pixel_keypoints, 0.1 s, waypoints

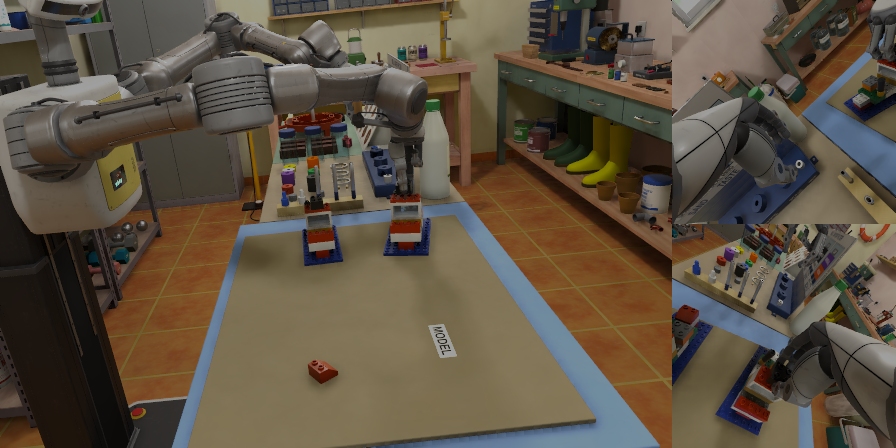R 144 -87 1172, 10 92 38, 19 -39 90, 25, tips 15 30 134, 26 72 135, 6 71 135, -11 47 60. L 78 -277 1447, 9 92 37, -98 2 19, 44, tips 14 -21 134, 26 -81 135, 7 -81 135, -11 -44 71. Base. Camera 520, -9 -92 -37

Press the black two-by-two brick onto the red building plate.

R564362504567448509568441498t504540482i497480492m500478490r500499500 L525272500517343500538341501t500500500i500499500r500500499 B500501500
